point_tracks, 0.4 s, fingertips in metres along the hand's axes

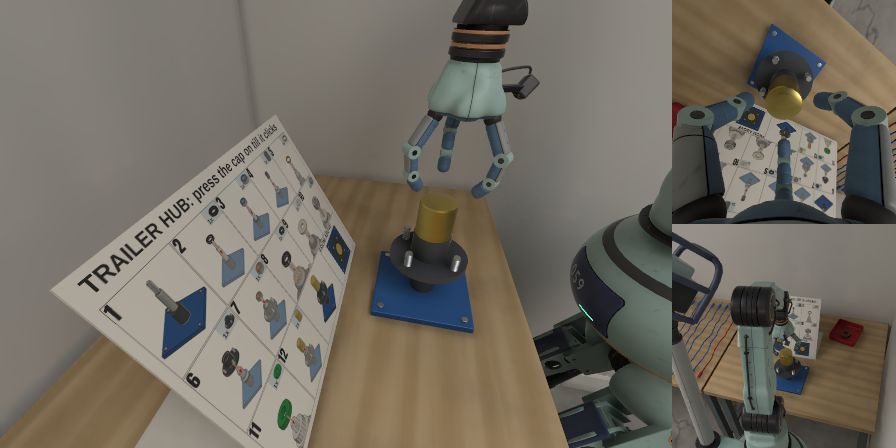R 155 -66 448, -2 82 57, -21 55 -81, 75, tips 0 -46 147, 39 23 146, -39 23 146. Base. Camera 418, 1 -83 -56
0: (467.0, 84.9, 0.380)
1: (443.2, 162.5, 0.486)
2: (448.1, 192.1, 0.409)
3 thumb: (0.000, -0.046, 0.147)
4 index: (0.039, 0.023, 0.146)
5 middle: (-0.039, 0.023, 0.146)
base: (0.000, 0.000, 0.000)

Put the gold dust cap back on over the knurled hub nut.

0: (478.7, 32.4, 0.349)
1: (450.3, 125.9, 0.462)
2: (458.2, 154.6, 0.373)
3 thumb: (0.000, -0.053, 0.147)
4 index: (0.046, 0.027, 0.146)
5 middle: (-0.046, 0.027, 0.146)
